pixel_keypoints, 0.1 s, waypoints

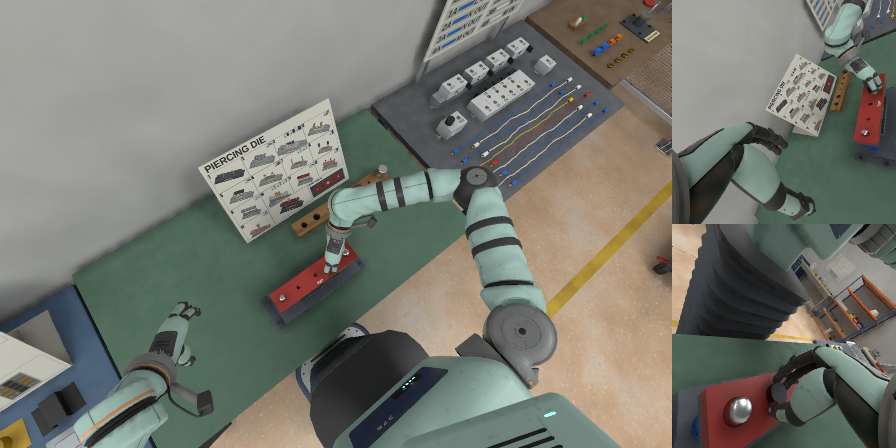R -8 105 880, -8 36 93, -31 87 -37, 22, tips 8 23 104, 22 56 105, 4 59 106. L -258 200 561, -8 36 93, 12 93 -35, 66, tips 12 0 104, 20 -79 105, 5 -79 105. Base. Camera 1844, 8 -36 -93

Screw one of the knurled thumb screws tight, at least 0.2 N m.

R500536500499542502493567498t500498500i500502500m500501500 L327662501355700502357630499t500500500i500500500m500499500 B500500500
